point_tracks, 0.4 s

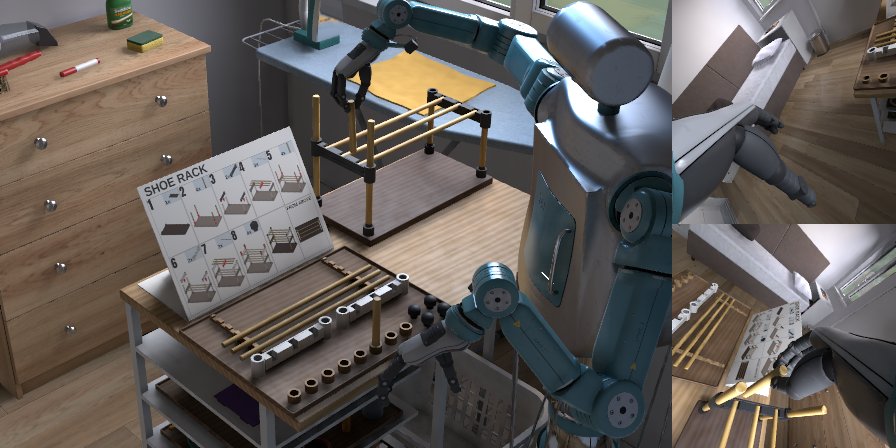R 35 -265 2379, -1 86 52, -92 20 -35, 6, tips 15 37 124, 24 61 126, 6 55 125. L 135 267 1727, 0 85 52, 98 -9 15, 96, tips 15 12 123, 21 -106 124, 4 -106 125. Base. Camera 1362, 0 -85 -52
0: (351.7, 52.4, 2.317)
1: (356.3, 102.4, 2.383)
2: (345.5, 104.3, 2.374)
3: (0.015, 0.037, 0.124)
4: (0.024, 0.061, 0.126)
5: (0.006, 0.055, 0.125)
10: (422.5, 329.6, 1.665)
11: (454.2, 385.5, 1.736)
12: (383.8, 393.6, 1.718)
13: (0.015, 0.012, 0.123)
14: (0.021, -0.106, 0.124)
15: (0.004, -0.106, 0.125)
base: (0.000, 0.000, 0.000)

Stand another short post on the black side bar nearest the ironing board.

0: (372.2, 32.0, 2.398)
1: (375.3, 81.5, 2.461)
2: (366.6, 81.8, 2.460)
3: (0.016, 0.045, 0.121)
4: (0.022, 0.053, 0.123)
5: (0.006, 0.053, 0.124)
10: (422.8, 329.8, 1.665)
11: (454.5, 385.7, 1.736)
12: (384.2, 393.8, 1.719)
